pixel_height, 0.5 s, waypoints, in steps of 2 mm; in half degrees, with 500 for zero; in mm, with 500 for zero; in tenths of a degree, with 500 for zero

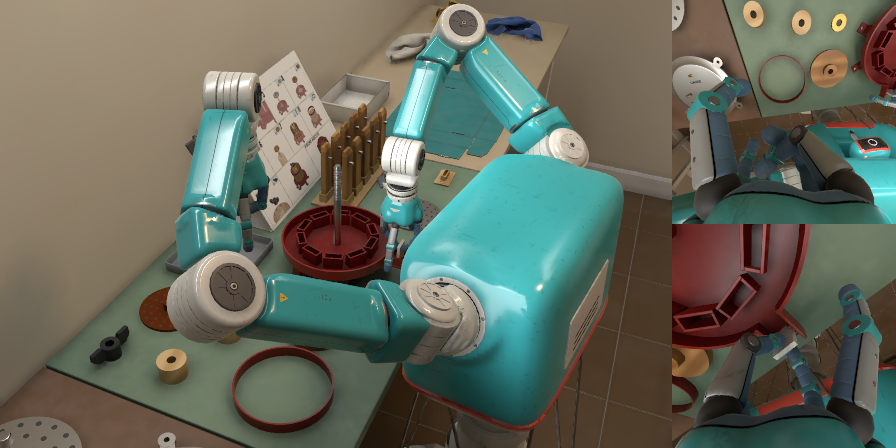R 135 890 1155, 3 100 1, 92 -2 -40, 4, tips 0 -8 122, 75 0 122, 0 10 123, -75 0 122. L -140 639 885, 0 100 0, -20 0 98, 14, tips 0 -26 77, 53 0 123, 0 -53 123, 15 0 89. Base. Camera 1760, 0 59 81, 100 0 0

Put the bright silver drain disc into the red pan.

R401231453500500500536t500481500i517500489m500517499r483500489 L243223561500500500502t500502508i500500500m500500500r502500490 B500500500
